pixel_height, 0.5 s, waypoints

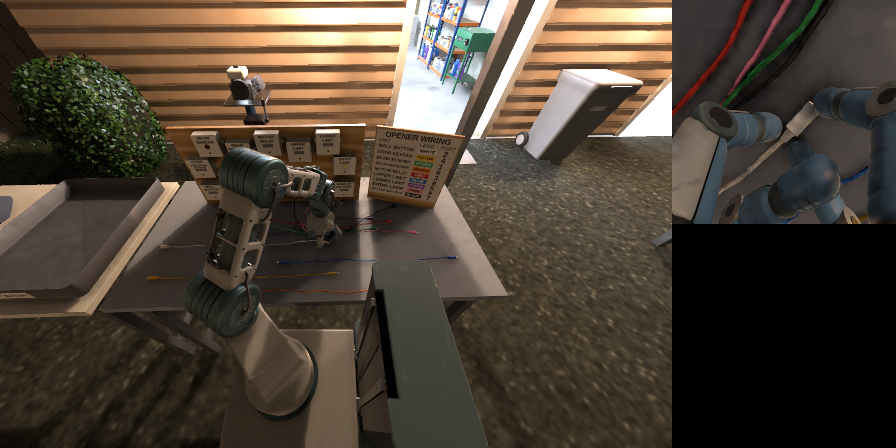R -61 704 545, -5 100 0, 2 0 -100, 13, tips 0 -16 157, 43 0 157, 0 16 157, 24 0 99. Base. Head -90 48. Camera 726, 0 74 67, 100 0 0

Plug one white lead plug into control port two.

R319240022500500500501t500500500i498500501m500500500r500500500 B500500500 E501500
